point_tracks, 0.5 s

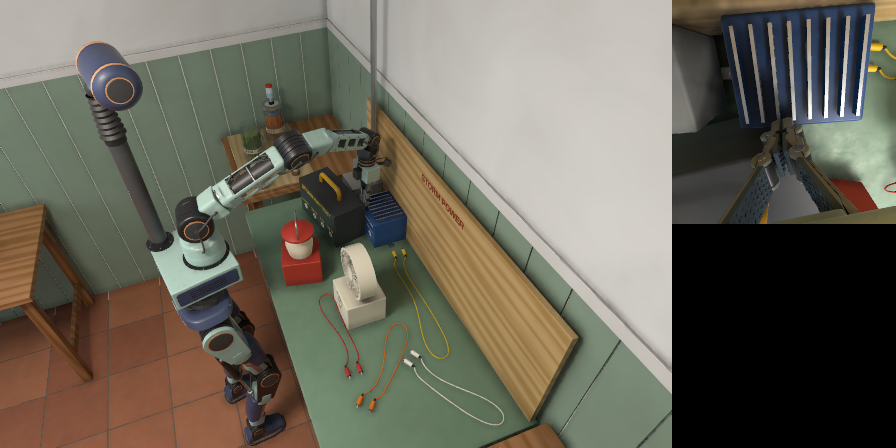R 112 -88 1820, 0 74 67, 51 58 -64, 0. Base. Camera 2149, -5 -73 -69
0: (365.1, 175.1, 1.739)
1: (362.5, 198.8, 1.826)
2: (365.4, 201.6, 1.814)
base: (0.000, 0.000, 0.000)

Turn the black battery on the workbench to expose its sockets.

0: (358.6, 181.7, 1.721)
1: (355.4, 205.5, 1.807)
2: (357.7, 208.6, 1.794)
